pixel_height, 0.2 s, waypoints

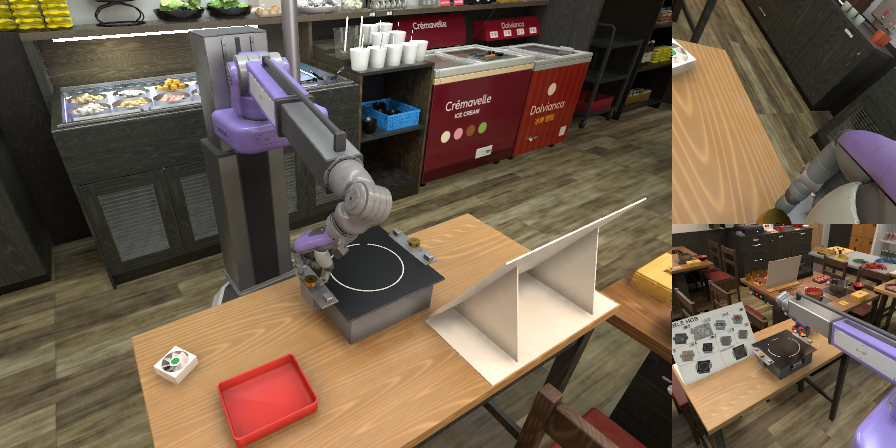R -52 552 649, 0 100 0, -91 0 42, 10, tips 16 28 122, 16 69 123, 7 36 86, -8 31 78, -18 32 70. Base. Camera 668, 0 54 84, 100 0 0

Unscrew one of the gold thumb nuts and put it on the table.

R310277116500496500498t500499500i500496500m500500500r500500499l500500501
